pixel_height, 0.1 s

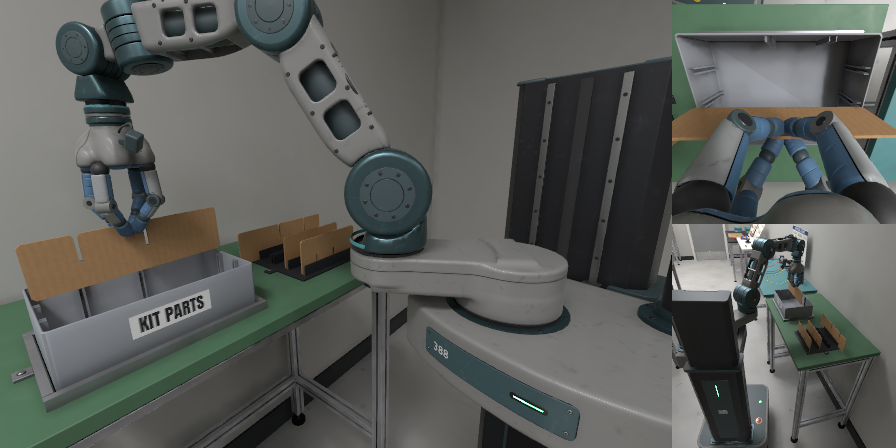R -351 123 524, 0 100 0, -100 0 -6, 4, tips 0 -11 155, 11 0 157, 0 12 156, -12 0 156. Base. Camera 307, -1 24 97, 100 3 0

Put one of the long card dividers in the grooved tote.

R129225183500500500496t500519488i465501472m500466473r534501474 B500500500
